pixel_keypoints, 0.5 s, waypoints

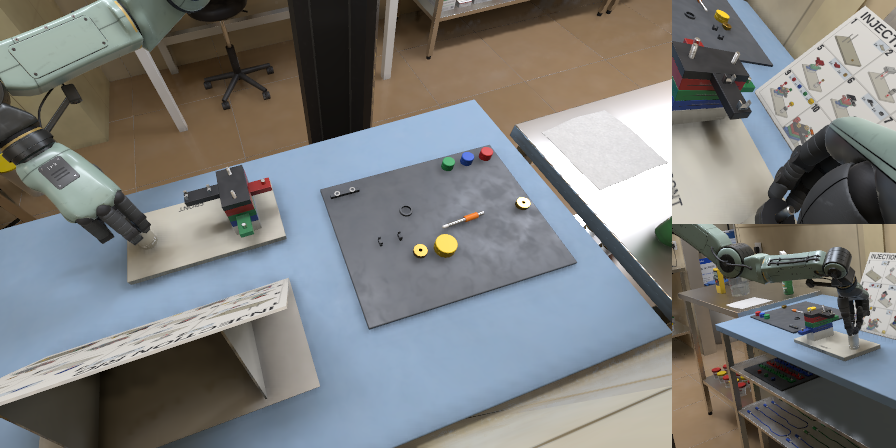R -369 -2 623, 5 53 85, 77 52 -37, 32, tips 19 29 149, 31 80 151, 8 80 150, -13 48 80. Base. Camera 600, -4 -53 -85

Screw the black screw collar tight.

R251432502290487498297505505t502522495i499490496m499492496r500500495 B500500500
